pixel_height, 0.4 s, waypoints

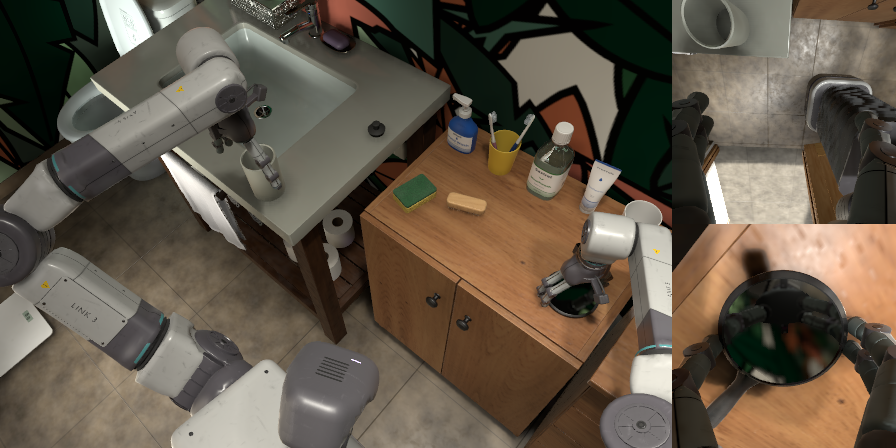R 387 1077 487, 0 100 0, -98 0 -17, 109, tips 0 -65 146, 12 62 146, -12 61 146. L -249 723 619, 0 100 0, 73 0 -69, 126, tips 0 75 145, 12 -74 147, -12 -74 147. Camera 1092, -10 83 54, 99 12 0

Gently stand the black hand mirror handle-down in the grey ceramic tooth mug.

R570291012500500500483t500526502i500478501m500479502 L247161369500500500500
